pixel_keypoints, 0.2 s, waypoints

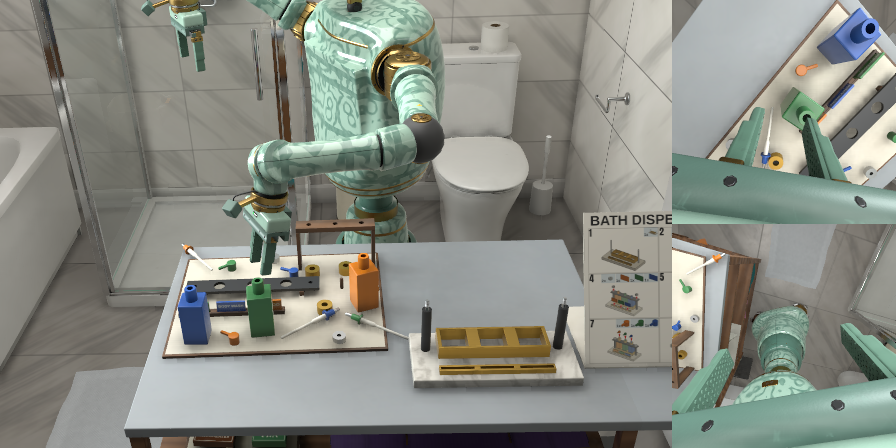R -348 -400 1830, 4 85 53, -47 -45 76, 110. L -146 74 1463, -15 89 43, -48 -45 75, 40. Base. Camera 1032, -3 -85 -53

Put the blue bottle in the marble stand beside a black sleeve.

R349179500365264500348241500 L382476506369546506377569505 B500500500
